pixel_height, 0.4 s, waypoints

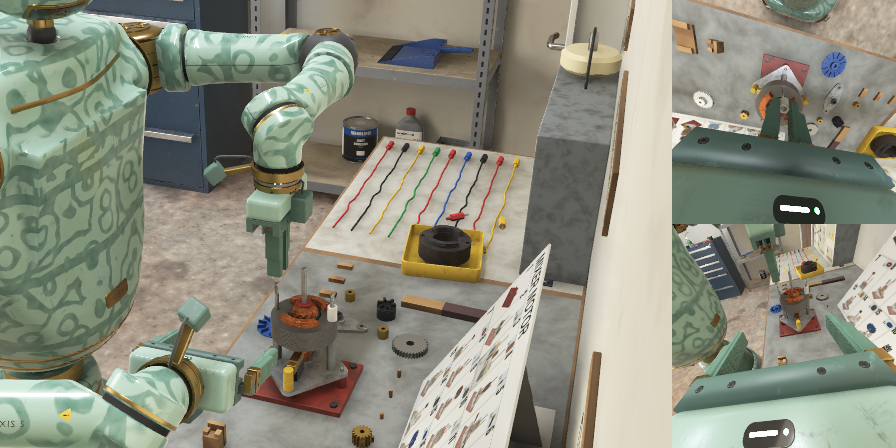R -120 612 855, 26 30 92, 96 0 -28, 110. L -67 629 1084, -1 100 -1, 30 1 95, 12. Base. Camera 823, 1 46 89, 100 -2 0

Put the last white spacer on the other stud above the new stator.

L276268186500500500488 B500500500
